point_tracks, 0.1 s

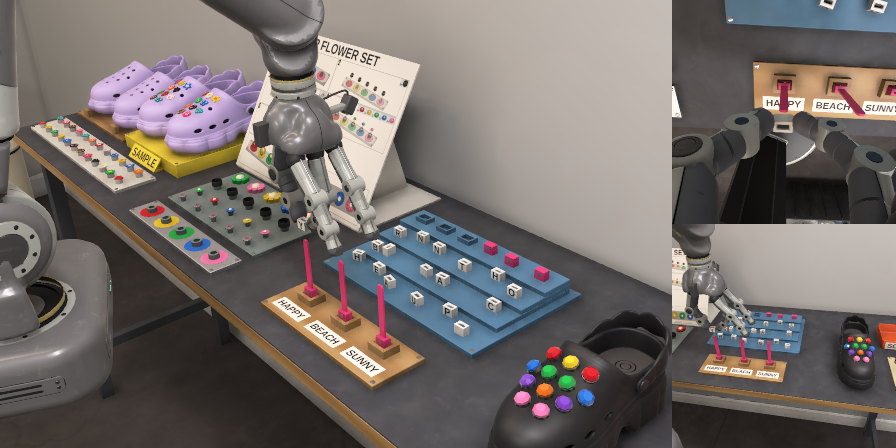R -42 -16 1184, 7 88 47, 59 34 -73, 15, tips 0 -21 176, 30 110 168, 0 17 177, -30 110 168. Base. Camera 666, -7 -89 -45
0: (297.3, 132.8, 1.128)
1: (298.3, 207.7, 1.197)
2: (312.2, 215.9, 1.171)
3: (0.000, -0.021, 0.176)
4: (0.030, 0.110, 0.168)
5: (0.000, 0.017, 0.177)
6: (-0.030, 0.110, 0.168)
base: (0.000, 0.000, 0.000)

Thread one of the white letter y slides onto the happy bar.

0: (298.7, 140.6, 1.132)
1: (301.8, 216.0, 1.197)
2: (309.7, 221.1, 1.182)
3: (0.000, -0.019, 0.175)
5: (0.000, 0.015, 0.176)
